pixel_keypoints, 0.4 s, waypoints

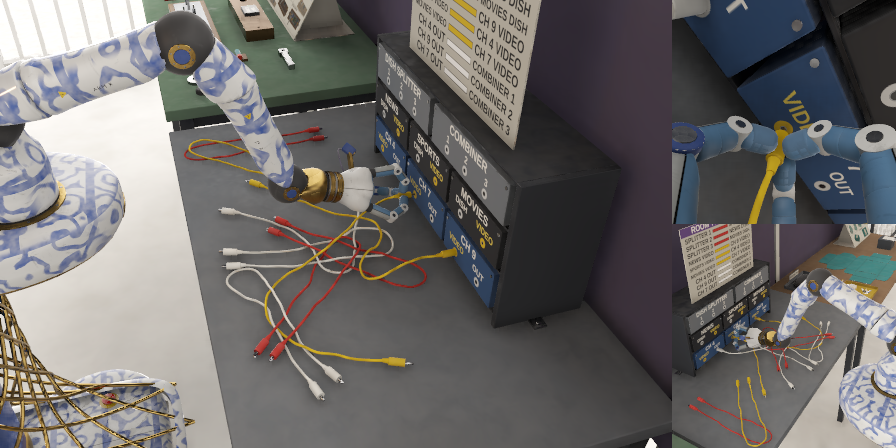R 141 -61 1326, 92 6 38, 38 8 -92, 8, tips 0 -14 131, 7 4 129, -13 7 131. Base. Camera 1628, -1 -80 -60

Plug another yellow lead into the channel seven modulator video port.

R518446501570452498574453504t500506496i497498498m508493494 B500500500
